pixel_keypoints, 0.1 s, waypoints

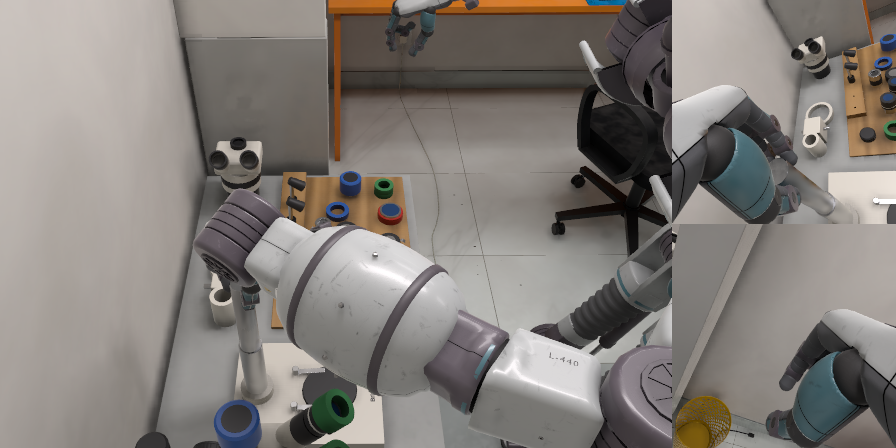R 166 -436 1635, -17 68 71, -97 -24 -1, 15, tips 22 33 154, 23 83 155, 9 55 93. L -137 93 965, 0 71 71, 46 63 -63, 22, tips 21 -35 153, 34 -77 155, 8 -78 154. Base. Camera 1893, 0 -71 -70

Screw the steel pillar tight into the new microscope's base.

R579169500575238500558232500t500500500i500500500m500500500 L395506501411609499399576502t500501500i500499500m500499500 B500500500
